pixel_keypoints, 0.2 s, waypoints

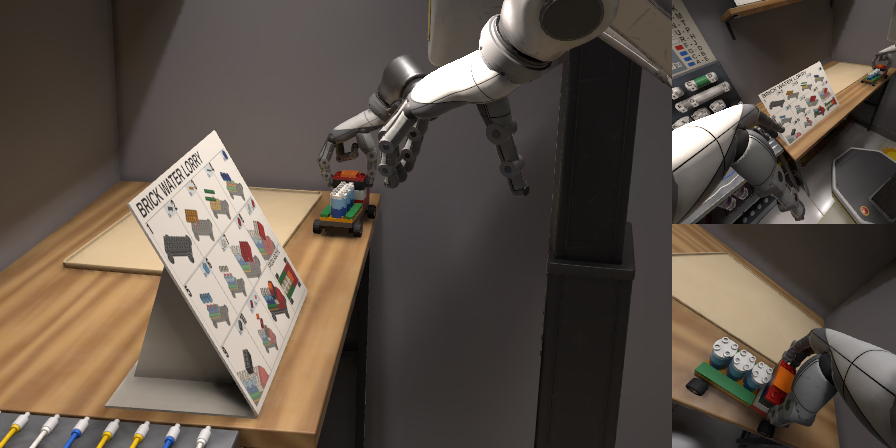R 24 -90 1942, -2 95 30, -98 -8 20, 58, tips 12 9 134, 25 84 135, 7 84 135, -11 43 66. L 123 -52 957, 13 81 57, 90 14 -42, 104, tips 9 10 133, 25 -112 135, 6 -113 135, -11 -113 131. Base. Camera 578, 2 -95 -30

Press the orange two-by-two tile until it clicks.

R511344500526433501495430499t501523497i499489498m499489497r500501498 L615258500i500500500 B500500500
